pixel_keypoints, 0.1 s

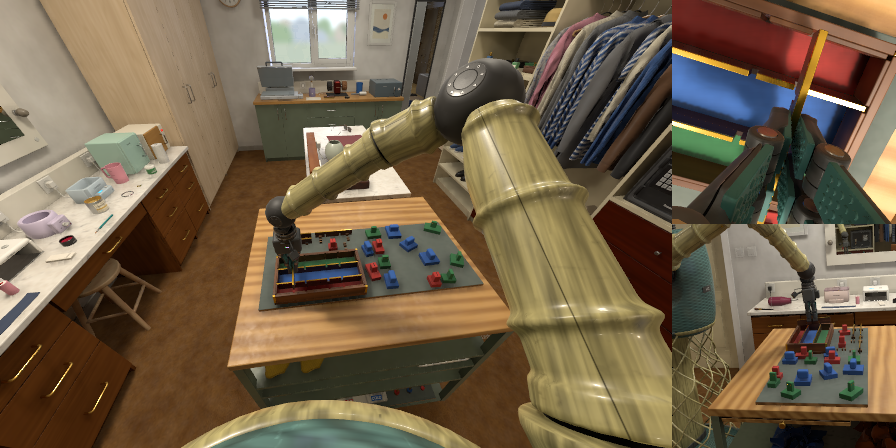R -147 137 797, 0 73 68, -99 9 -10, 4. Base. Camera 720, 0 -77 -63

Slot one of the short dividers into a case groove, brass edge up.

R451523503459559502454560503 B500500500
